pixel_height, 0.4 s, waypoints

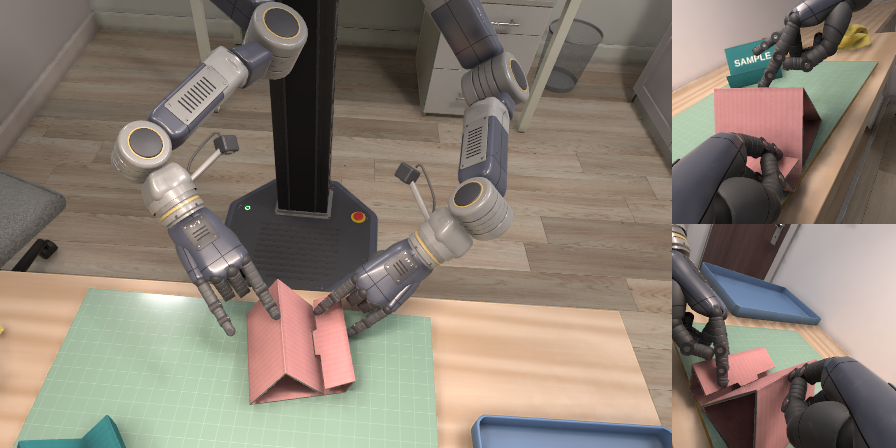R -98 595 381, 31 94 -12, 56 -28 -78, 0, tips 26 82 92, 21 112 121, 5 40 64, -10 38 59, -39 124 84. L 48 645 415, -40 90 19, 67 14 73, 0, tips 25 -82 91, 22 -109 123, 5 -41 64, -10 -37 59, -30 -101 104. Base. Camera 675, 3 76 65, 100 -4 0

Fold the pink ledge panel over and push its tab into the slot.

R251291073502499502500t500501499i500493503m500500500r500500500l500500500 L349293028495503494500t500500500i499504502m500500500l501496498 B500500500
